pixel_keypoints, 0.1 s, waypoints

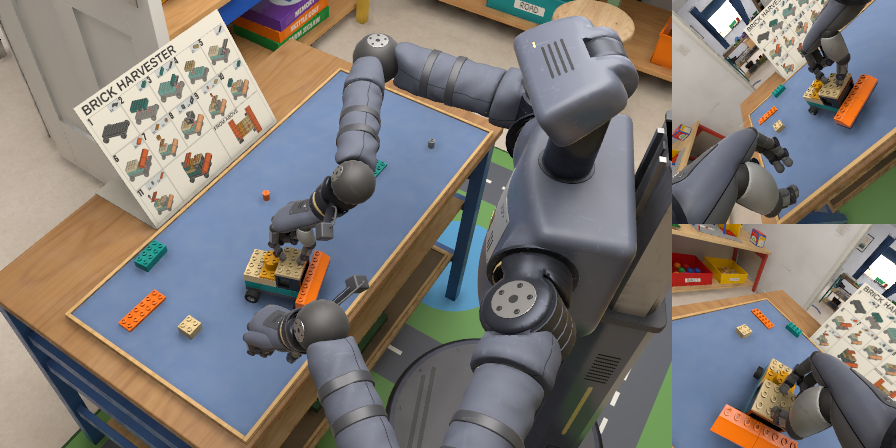R -81 62 1260, -3 73 68, -96 -21 19, 9, tips 15 31 124, 15 66 125, 7 44 63, -10 43 56, -22 42 51. L -88 205 1112, 1 65 76, 77 49 -42, 23, tips 15 -28 125, 23 -66 125, 6 -66 125, -10 -41 66, -21 -40 59. Base. Camera 1859, 0 -65 -76

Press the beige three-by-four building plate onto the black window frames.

R454488514461561514451557513t501510497i501490497m500500500r500500500l500500500 L439624501455698500434673502t500500500i500499500m500500500r500499499l500500499 B500500500
